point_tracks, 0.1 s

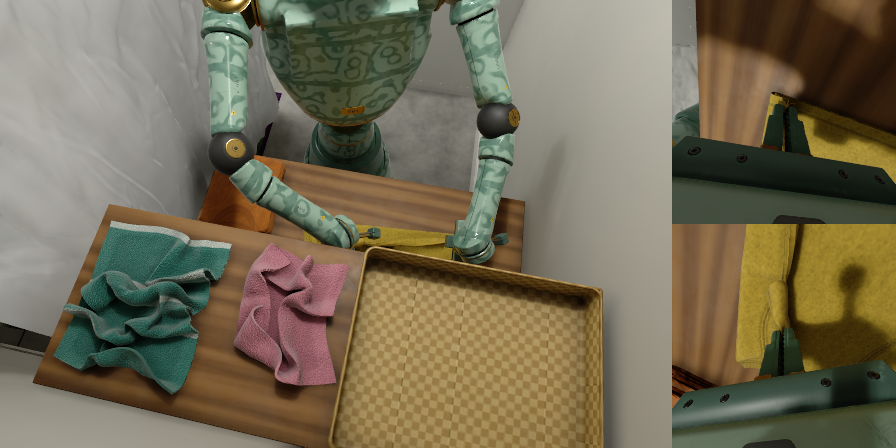R 16 60 1208, 5 17 98, 40 90 -18, 3. L 329 49 1228, 9 1 100, -11 99 0, 5. Base. Camera 1202, -3 -37 -93
0: (339.1, 239.6, 1.090)
1: (339.4, 241.5, 1.210)
2: (342.9, 249.5, 1.206)
10: (464.9, 242.3, 1.108)
11: (455.7, 245.6, 1.228)
12: (456.6, 236.5, 1.228)
base: (0.000, 0.000, 0.000)

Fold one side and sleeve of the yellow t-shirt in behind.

0: (338.6, 243.4, 1.102)
1: (339.0, 244.1, 1.222)
2: (342.6, 251.7, 1.219)
10: (463.9, 244.4, 1.113)
11: (455.1, 246.0, 1.233)
12: (456.3, 236.3, 1.232)
